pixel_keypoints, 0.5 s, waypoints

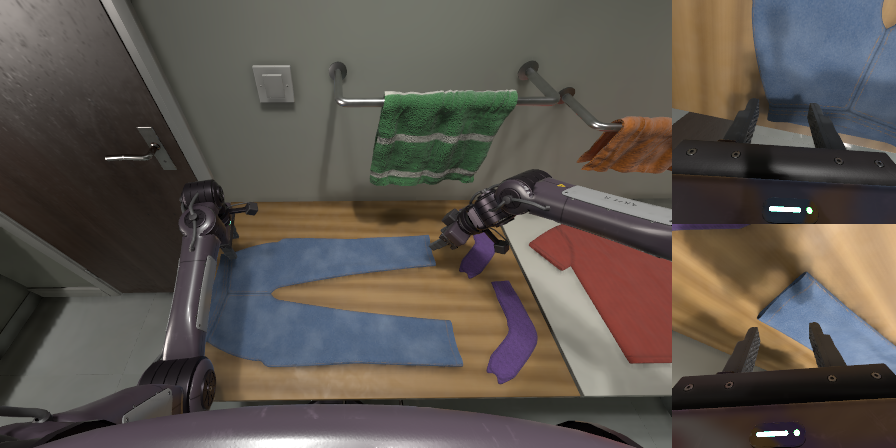R 292 40 770, -22 36 91, -66 63 -41, 55. L -284 59 760, 0 56 83, 12 82 -56, 55. Base. Head 0 52. Camera 1505, 0 -61 -79

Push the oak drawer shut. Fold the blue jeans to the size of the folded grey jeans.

R615490590596501575584525574 L386500563400553552400521551 B500500500 E500500
